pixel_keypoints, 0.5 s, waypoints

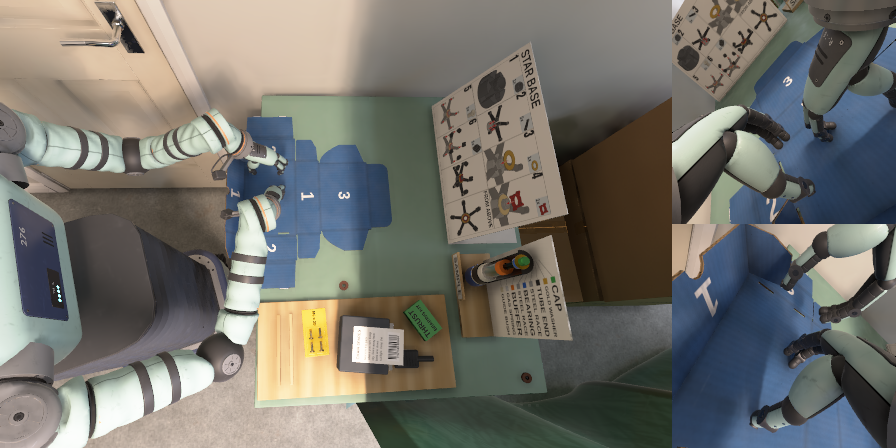R -166 -41 951, -10 37 92, 29 -88 38, 69, tips 13 1 105, 18 88 103, 3 78 103. L -176 -135 924, -12 28 95, -99 6 -14, 50, tips 14 -8 105, 18 -71 105, 4 -70 106. Base. Camera 930, 7 -27 -96

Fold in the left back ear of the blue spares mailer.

R425440484417494482438452487t500497500i499494502m500505501 L472331531448378508474371530t500500499i500500500m500500500 B500500500
